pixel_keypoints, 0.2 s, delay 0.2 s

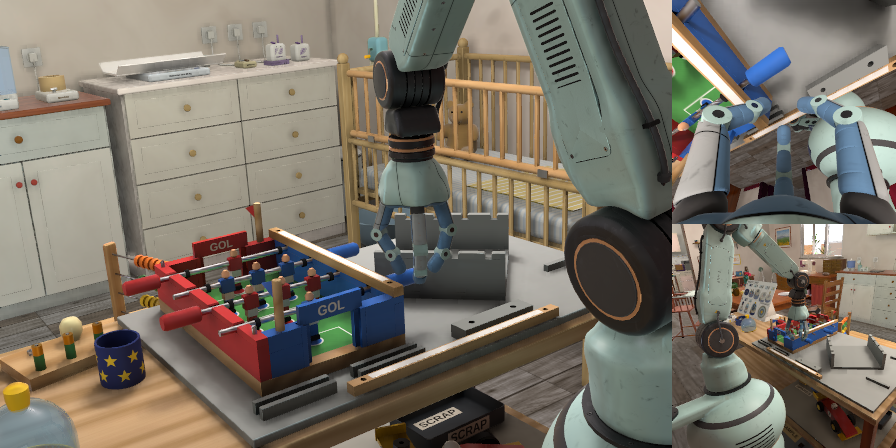R 110 57 1075, 7 96 28, 87 8 -50, 36, tips 0 -26 146, 23 13 147, -22 13 147. Base. Camera 489, -7 -95 -29

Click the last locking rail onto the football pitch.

R618486465605610474638628454t500500500i500500500m501500500
